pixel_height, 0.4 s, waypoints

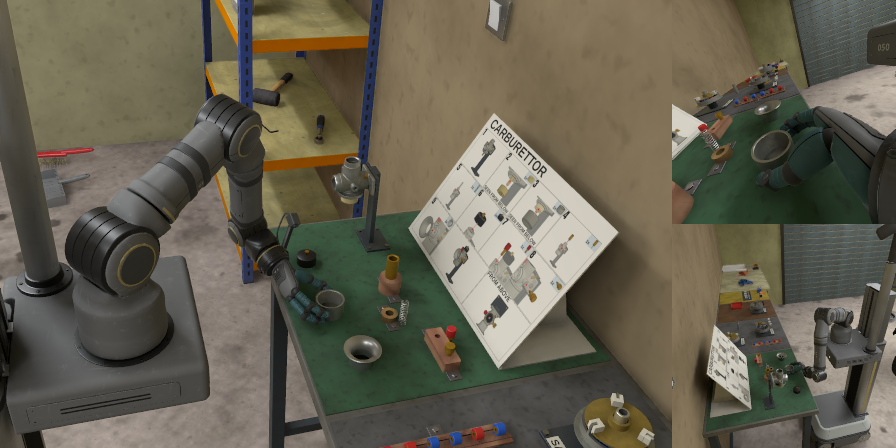R 35 879 1022, 88 45 -11, -13 0 -99, 64, tips 13 2 104, 20 78 105, 5 78 105. Base. Camera 903, 4 56 82, 100 -6 0

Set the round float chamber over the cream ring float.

R326303021500500500481t500511500i500491500m500491500 B500500500
